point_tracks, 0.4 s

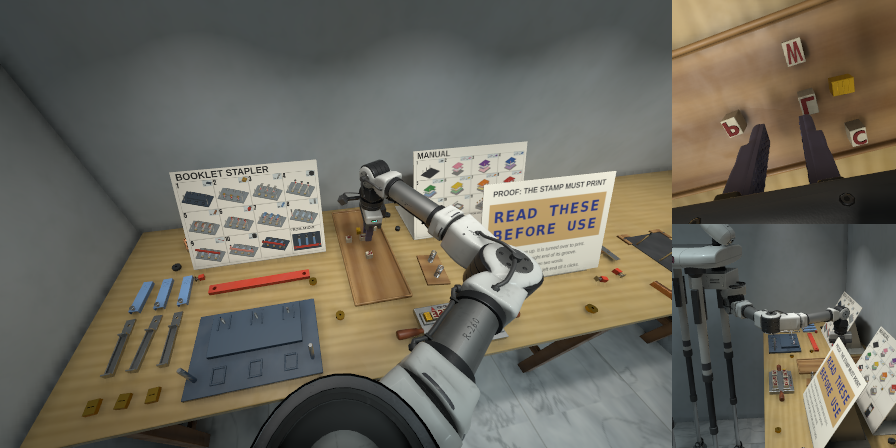R 104 32 778, 0 73 68, -9 -68 73, 28. Base. Camera 1419, 0 -73 -69
0: (369.9, 204.0, 0.697)
1: (367.8, 237.9, 0.761)
2: (365.0, 227.7, 0.796)
base: (0.000, 0.000, 0.000)

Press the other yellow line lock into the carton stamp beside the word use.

0: (359.7, 195.3, 0.740)
1: (358.6, 227.9, 0.805)
2: (356.5, 218.6, 0.840)
